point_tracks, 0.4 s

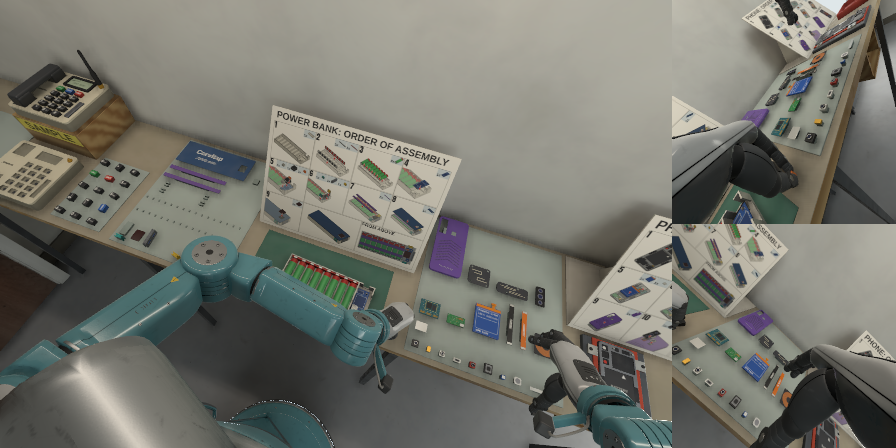R 351 261 579, -5 51 86, 33 -80 50, 96, tips 15 -12 123, 21 106 124, 4 106 125. L 122 233 735, 0 49 87, -78 54 -31, 0, tips 15 -39 125, 16 -56 126, 6 -44 71. Base. Camera 1620, 5 -52 -86
0: (582.5, 361.2, 0.477)
1: (534.4, 407.6, 0.550)
2: (536.2, 339.6, 0.608)
3: (0.015, -0.012, 0.123)
4: (0.021, 0.106, 0.124)
5: (0.004, 0.106, 0.125)
10: (399.4, 314.4, 0.630)
11: (386.7, 330.7, 0.732)
12: (393.2, 324.9, 0.738)
13: (0.015, -0.039, 0.125)
14: (0.016, -0.056, 0.126)
15: (0.006, -0.044, 0.071)
base: (0.000, 0.000, 0.000)

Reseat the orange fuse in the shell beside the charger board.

10: (399.8, 313.9, 0.627)
11: (387.0, 330.3, 0.729)
12: (393.6, 324.5, 0.735)
13: (0.016, -0.046, 0.123)
14: (0.017, -0.049, 0.124)
15: (0.006, -0.044, 0.066)
